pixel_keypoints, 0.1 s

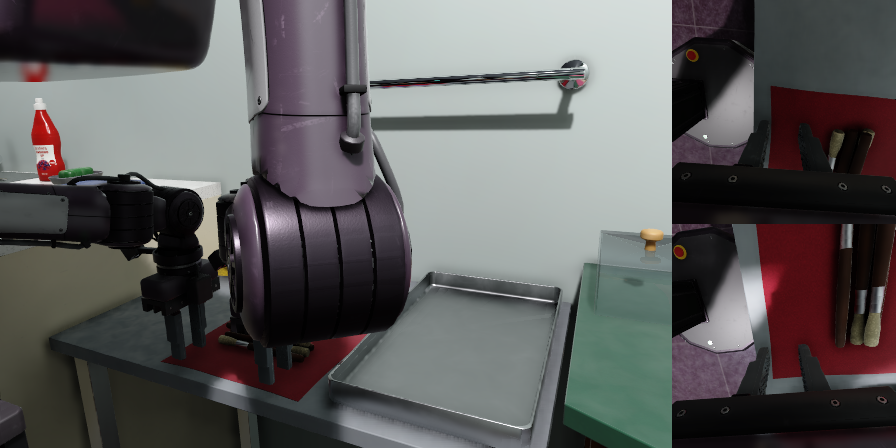R -83 195 683, 4 97 25, 47 -24 85, 32. L -223 183 758, 4 97 24, 47 -23 85, 32. Base. Camera 1104, -4 -97 -25

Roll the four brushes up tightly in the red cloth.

R434590501429727502450700501 L344568501365668502342690502 B500500500
